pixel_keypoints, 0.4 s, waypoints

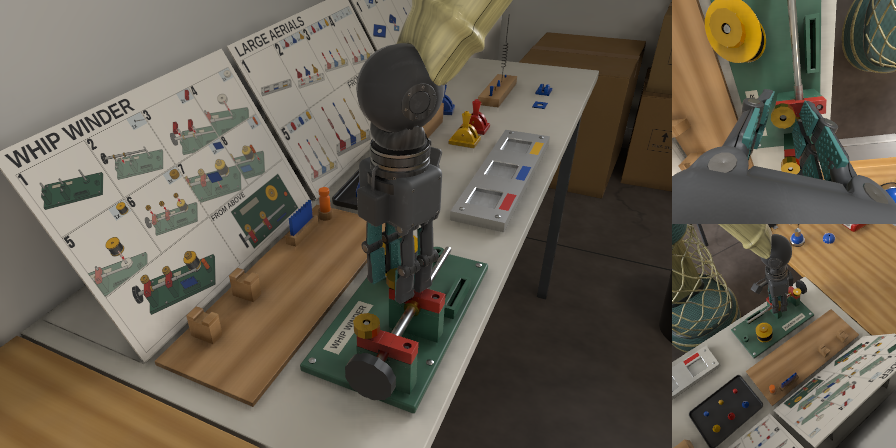R 77 58 705, 6 84 54, 61 40 -68, 37. Camera 537, -5 -84 -55

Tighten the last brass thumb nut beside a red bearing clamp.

R562442500538572475585570526
